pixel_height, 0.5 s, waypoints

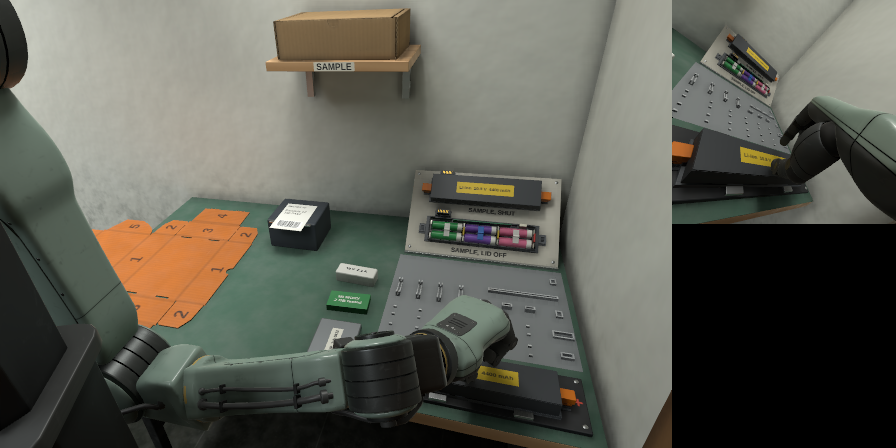R 175 501 439, 39 89 24, 61 -44 65, 14, tips 19 33 149, 20 80 150, 8 52 90, -13 48 80. Base. Camera 578, -3 51 86, 100 6 0

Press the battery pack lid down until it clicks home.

R478358075501501499500t505502500i499504500m500500500r500500500
